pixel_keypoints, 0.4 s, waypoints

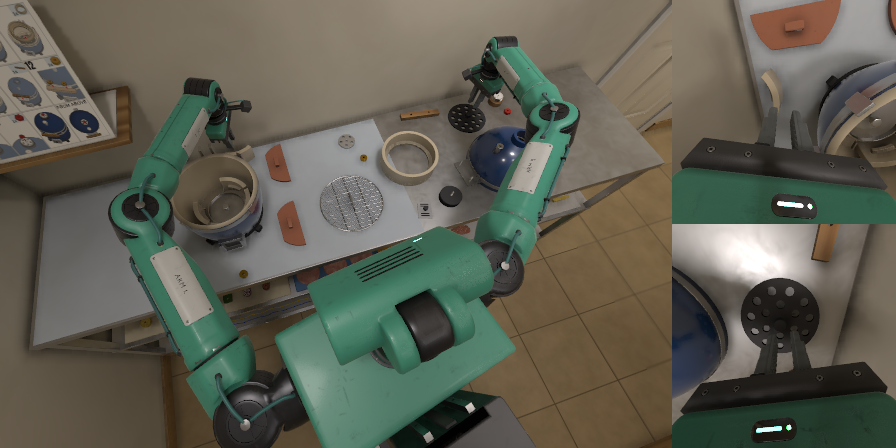R 504 -446 1146, 0 41 91, -48 -80 36, 19. L -332 -261 985, 1 32 95, 0 95 -32, 19. Base. Camera 940, -1 -41 -91

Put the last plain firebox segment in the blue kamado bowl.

R650276499 L381342515394385514395369514 B500500500
